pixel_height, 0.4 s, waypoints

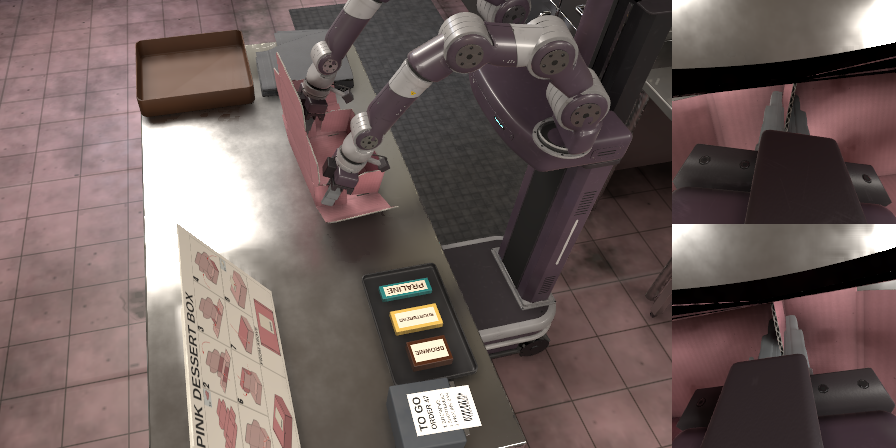R -80 1052 1228, -29 95 -9, -31 0 95, 6. L -8 1054 991, -37 93 0, -5 -1 100, 6. Base. Camera 1086, 1 76 65, 100 -1 0

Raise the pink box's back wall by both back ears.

R287134033500500501494 L309203031499496501494 B500499500
